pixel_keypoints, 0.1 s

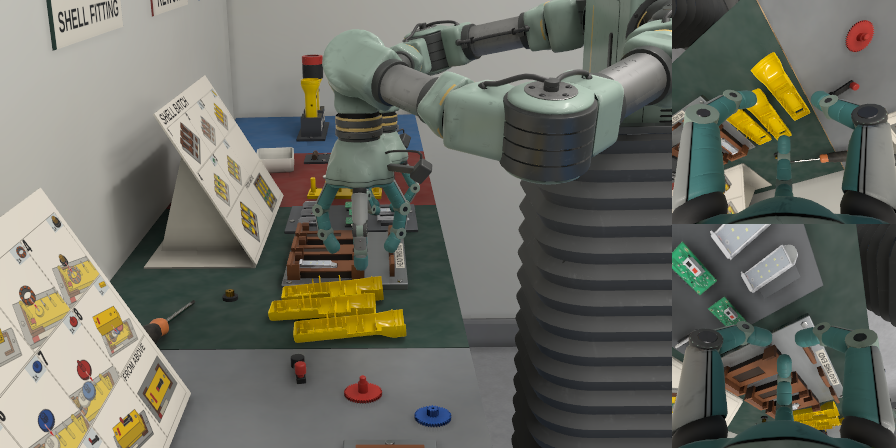R 83 -23 1590, 2 96 27, 48 23 -85, 29, tips 0 -23 133, 19 11 133, -19 12 133. L 34 32 1154, 3 95 31, -5 31 -95, 70, tips 0 43 147, 37 -21 146, -37 -21 146. Base. Camera 519, -3 -95 -31

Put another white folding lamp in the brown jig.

R558372535550461537566470536t500500500i500500500m501500500 L522402500524550502525519498t500500500i500500500m500500500 B500500500
